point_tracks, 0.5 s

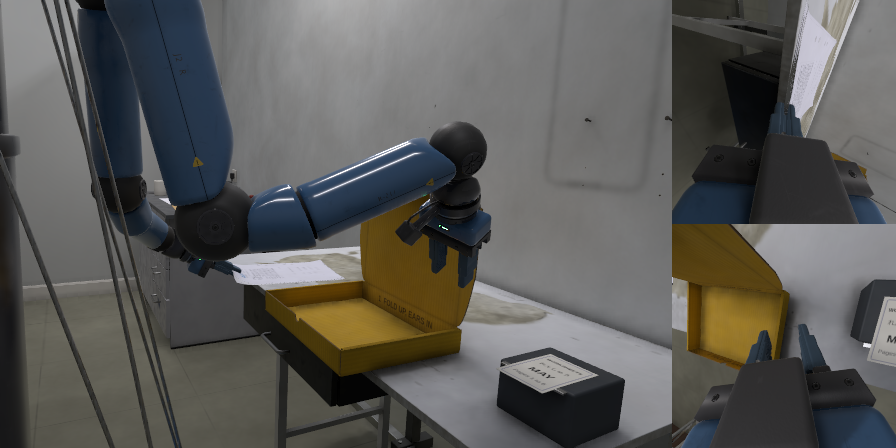R 185 74 791, 12 76 64, 70 39 -59, 40. L -279 132 1379, 81 44 40, 47 -88 3, 2. Base. Camera 1087, 4 -99 -15
0: (453.5, 210.8, 0.714)
1: (435.6, 261.0, 0.809)
2: (467.3, 277.7, 0.773)
10: (194.8, 252.4, 1.331)
11: (236.4, 266.9, 1.379)
12: (232.5, 274.0, 1.378)
base: (0.000, 0.000, 0.000)

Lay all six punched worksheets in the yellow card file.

0: (453.5, 210.8, 0.714)
1: (435.6, 260.9, 0.809)
2: (467.3, 277.6, 0.773)
10: (200.0, 233.0, 1.327)
11: (242.2, 246.0, 1.375)
12: (239.2, 252.5, 1.375)
